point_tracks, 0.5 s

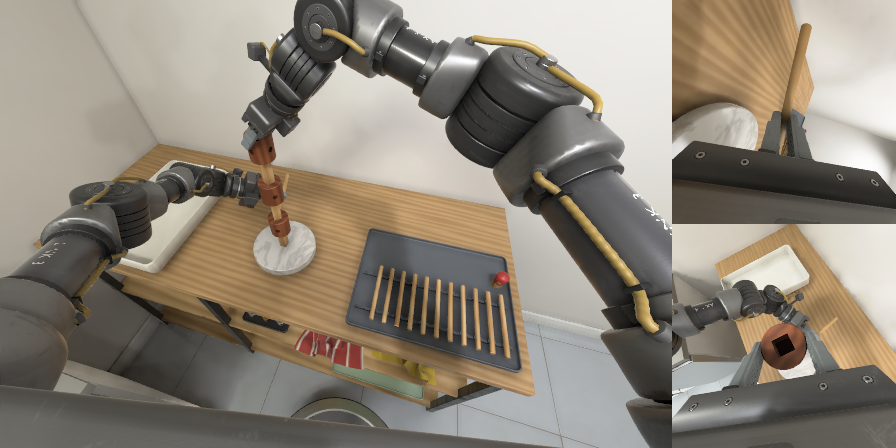R -163 -186 554, -55 23 80, 52 -65 55, 57. L -174 -87 843, 86 15 49, 48 -57 -67, 11. Base. Camera 726, 0 -64 -77
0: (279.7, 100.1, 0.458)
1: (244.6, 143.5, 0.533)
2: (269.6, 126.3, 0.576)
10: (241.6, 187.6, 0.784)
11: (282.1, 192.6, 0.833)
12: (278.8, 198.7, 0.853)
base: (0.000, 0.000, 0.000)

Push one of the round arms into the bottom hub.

0: (278.5, 101.7, 0.460)
1: (245.7, 143.8, 0.538)
2: (267.4, 128.8, 0.575)
10: (242.4, 191.4, 0.776)
11: (282.6, 197.1, 0.828)
12: (280.5, 201.0, 0.842)
